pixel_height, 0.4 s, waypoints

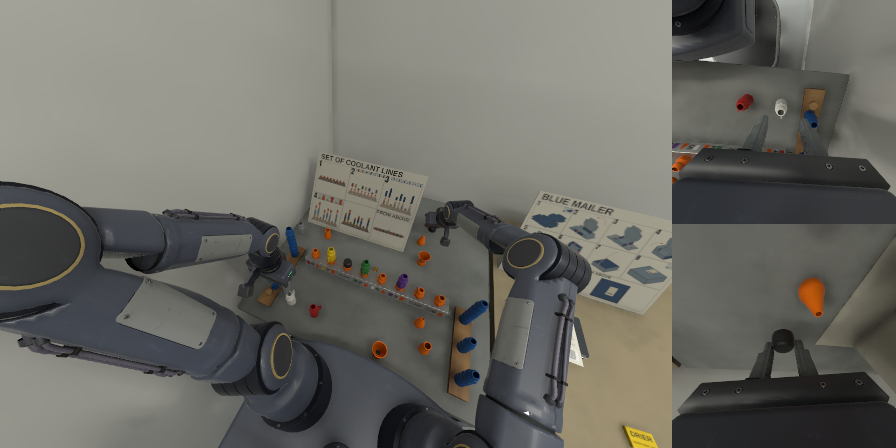R 391 687 592, 6 87 50, -99 0 13, 30. L -162 591 285, 0 100 0, -91 0 40, 45. Base. Camera 742, 0 75 66, 100 0 0

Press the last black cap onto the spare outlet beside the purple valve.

R433230109499476500470 L278284152501500501500 B501500501
